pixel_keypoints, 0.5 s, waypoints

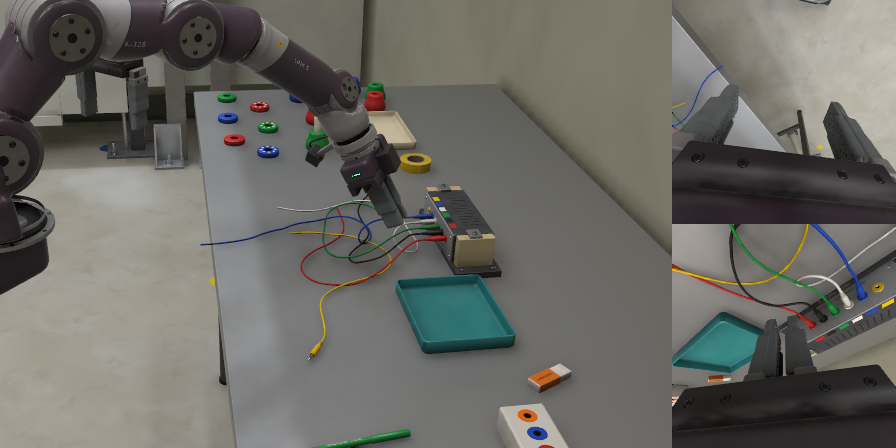R 92 -13 1426, 44 81 40, 30 -55 78, 11. L -352 -174 1434, -4 89 46, -86 -26 44, 94. Camera 727, 3 -89 -46

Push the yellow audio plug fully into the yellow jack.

R522415451514539439546528440 L273224500
